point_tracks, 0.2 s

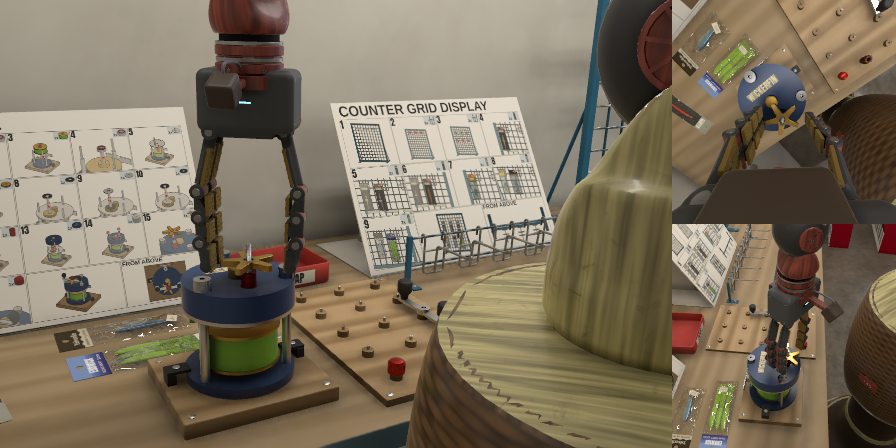R -85 26 681, -3 96 28, 99 6 -10, 68. Camera 385, 2 -96 -28
0: (249.2, 130.3, 0.648)
1: (207.9, 246.6, 0.686)
2: (293.3, 251.9, 0.677)

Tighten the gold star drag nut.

0: (249.5, 130.6, 0.649)
1: (207.2, 253.5, 0.667)
2: (292.1, 245.5, 0.698)
